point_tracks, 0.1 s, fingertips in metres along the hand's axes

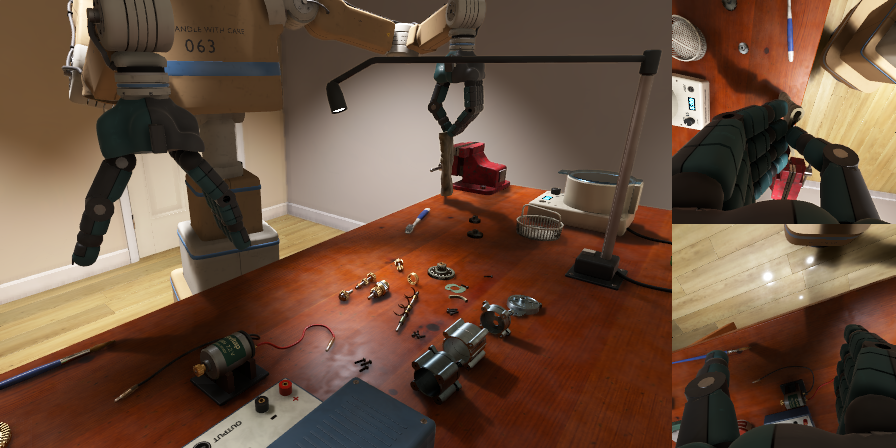R -233 14 579, 0 94 33, 87 -16 46, 156, tips 0 -96 181, 43 93 184, 14 93 184, -14 93 184, -43 93 184. L 307 -257 1108, -1 94 33, -88 -16 45, 0, tips 0 16 180, 43 -5 184, 14 -5 184, -14 -6 184, -43 -5 184. Camera 1094, 0 -94 -33
0: (151.0, 144.7, 0.539)
1: (89.5, 245.5, 0.538)
2: (227.9, 223.1, 0.619)
3 thumb: (0.000, -0.096, 0.181)
4 index: (0.043, 0.093, 0.184)
5 middle: (0.014, 0.093, 0.184)
6 ring: (-0.014, 0.093, 0.184)
7 little: (-0.043, 0.093, 0.184)
10: (458.1, 75.2, 1.068)
11: (449.5, 123.9, 1.113)
12: (457.2, 124.4, 1.104)
13 thumb: (0.000, 0.016, 0.180)
14 index: (0.043, -0.005, 0.184)
15 middle: (0.014, -0.005, 0.184)
16 ring: (-0.014, -0.006, 0.184)
17 little: (-0.043, -0.005, 0.184)

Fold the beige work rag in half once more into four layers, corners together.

0: (150.9, 144.6, 0.539)
1: (89.4, 245.3, 0.538)
2: (227.8, 223.0, 0.619)
13 thumb: (0.000, -0.003, 0.172)
14 index: (0.043, 0.003, 0.180)
15 middle: (0.014, 0.003, 0.180)
16 ring: (-0.014, 0.003, 0.180)
17 little: (-0.043, 0.003, 0.180)
